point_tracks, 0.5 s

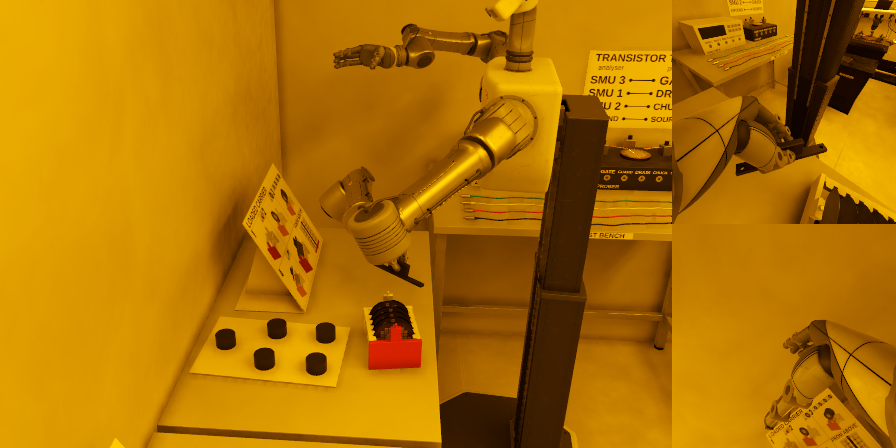R 56 -478 1971, -55 44 -71, -84 -27 48, 104, tips 9 -10 133, 25 112 135, 7 113 135, -11 113 131. L 161 105 1724, 36 93 -3, -66 23 -71, 7, tips 17 -39 134, 26 -63 135, 7 -62 135, -11 -46 60. Base. Camera 1859, -1 -90 -44
0: (374.9, 48.9, 2.056)
1: (372.4, 62.7, 1.941)
2: (336.4, 56.2, 2.000)
3: (0.009, -0.010, 0.133)
4: (0.025, 0.112, 0.135)
5: (0.007, 0.113, 0.135)
6: (-0.011, 0.113, 0.131)
10: (380.8, 220.2, 1.728)
11: (394.7, 265.4, 1.714)
12: (401.0, 262.5, 1.734)
13: (0.017, -0.039, 0.134)
14: (0.026, -0.063, 0.135)
15: (0.007, -0.062, 0.135)
16: (-0.011, -0.046, 0.060)
base: (0.000, 0.000, 0.000)

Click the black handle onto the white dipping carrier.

10: (385.3, 223.4, 1.683)
11: (394.2, 270.6, 1.657)
12: (401.2, 269.2, 1.665)
13: (0.018, -0.054, 0.130)
14: (0.025, -0.056, 0.133)
15: (0.007, -0.054, 0.132)
16: (-0.011, -0.045, 0.061)
